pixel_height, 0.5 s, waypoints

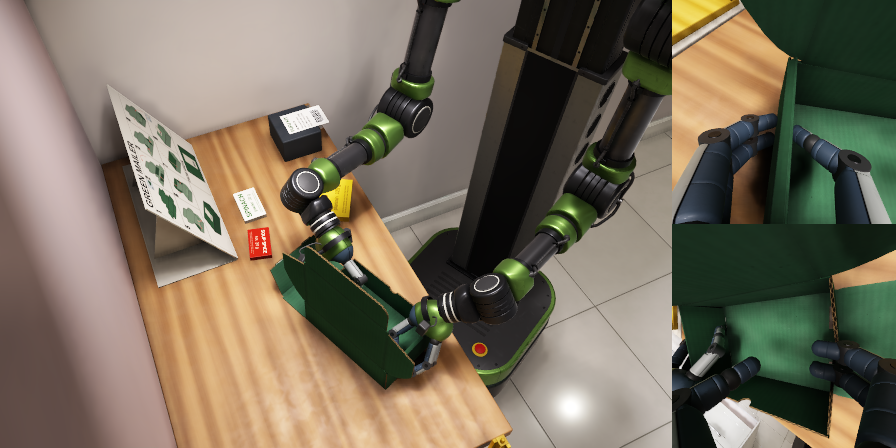R 0 1082 668, 16 89 -43, -67 42 61, 48, tips 0 -32 130, 12 35 133, -12 33 132. L 117 1130 526, -52 70 -49, -73 -7 68, 12, tips 0 14 142, 12 -15 144, -12 -16 145. Base. Camera 1158, -1 79 62, 100 1 0

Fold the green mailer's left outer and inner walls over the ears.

R342291075500500500498t500500500i500495497m500499499 L401365022493500492488t500484493i500514496m500515495 B500500500
